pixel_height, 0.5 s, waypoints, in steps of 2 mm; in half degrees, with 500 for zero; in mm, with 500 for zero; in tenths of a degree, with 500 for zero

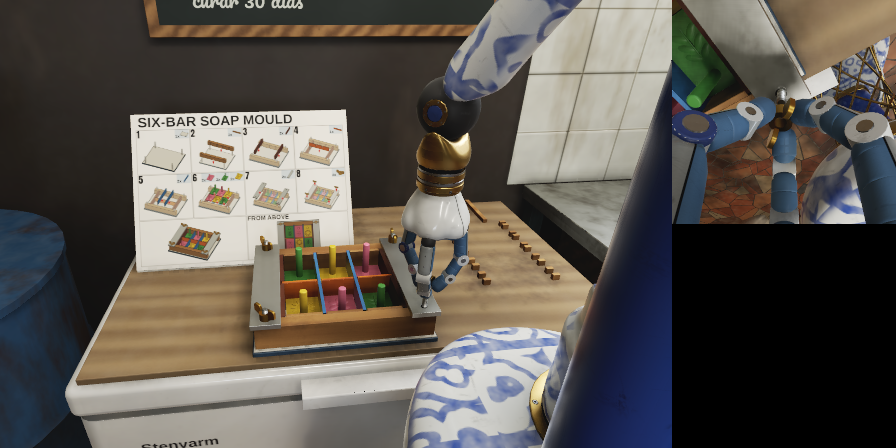R 136 370 529, 1 100 0, 61 -1 -79, 13, tips 0 -15 147, 11 6 147, -13 8 146. Base. Camera 1336, 0 46 89, 100 -1 0

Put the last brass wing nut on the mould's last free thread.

R428283481501500501487t500505498i498498499m505494497 B500500500
